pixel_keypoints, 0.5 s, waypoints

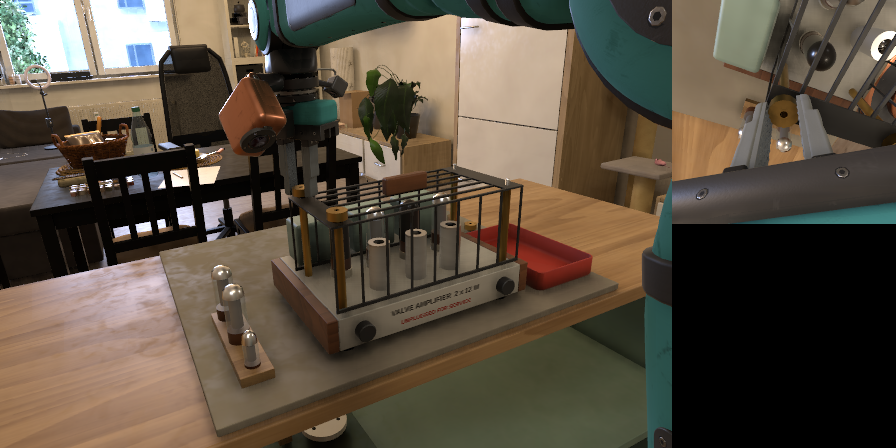R -51 -54 687, 5 94 35, 85 14 -50, 24. Camera 399, -6 -94 -35

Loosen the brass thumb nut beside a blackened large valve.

R457316502453445481475441520
